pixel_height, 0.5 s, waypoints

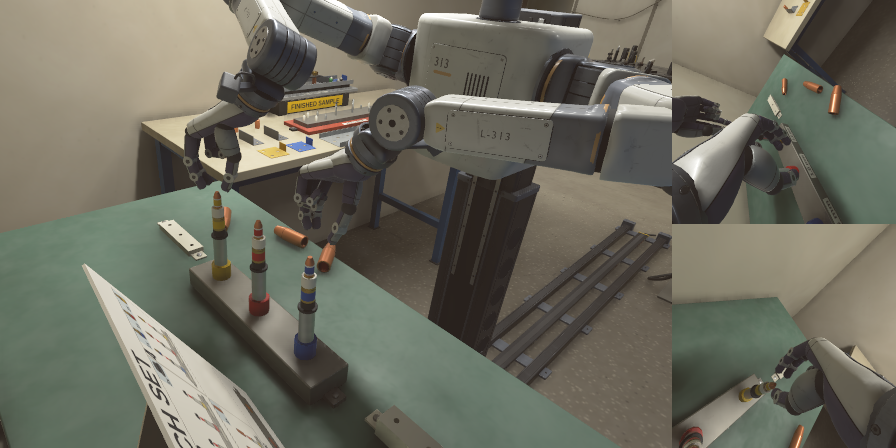R -167 290 647, 0 100 0, -94 0 34, 22, tips 15 28 124, 24 65 126, 6 65 125, -10 40 65, -22 40 58. L 4 338 606, -20 96 -18, 61 -2 -79, 38, tips 15 -20 124, 24 -73 125, 6 -73 125, -10 -40 66, -21 -39 60. Base. Camera 502, 3 48 88, 100 -7 0

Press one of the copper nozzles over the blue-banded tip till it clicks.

R209172220499430500499t500499499i500500500m500500500r500500500l500500501 L327233084483437513501t500500500i500500500m500500500r500500500l500500500 B500500500
